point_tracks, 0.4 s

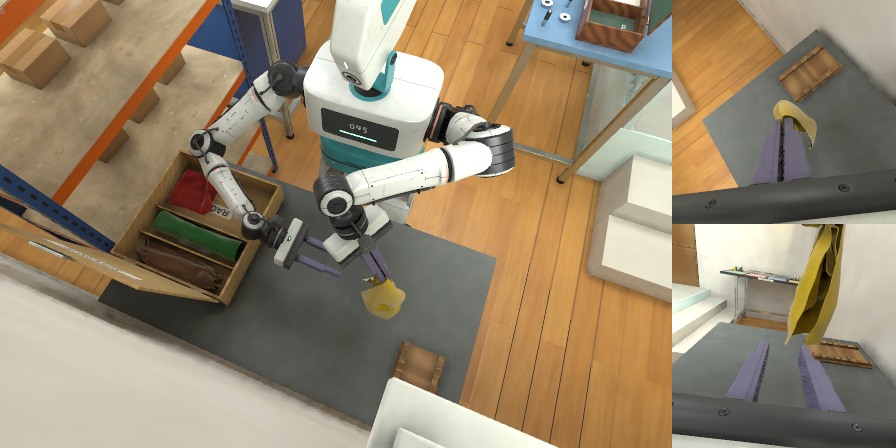R 10 111 1072, 91 41 -1, -39 84 -38, 40. L 101 109 861, 41 62 67, -77 63 -11, 3. Base. Camera 1983, -2 -41 -91
0: (298.2, 245.9, 1.074)
1: (342.8, 254.4, 1.083)
2: (334.3, 274.0, 1.061)
10: (361.0, 240.4, 0.780)
11: (377.3, 276.5, 0.859)
12: (385.3, 269.6, 0.862)
base: (0.000, 0.000, 0.000)

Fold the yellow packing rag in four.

10: (361.2, 240.4, 0.780)
11: (377.1, 276.8, 0.859)
12: (385.8, 269.3, 0.862)
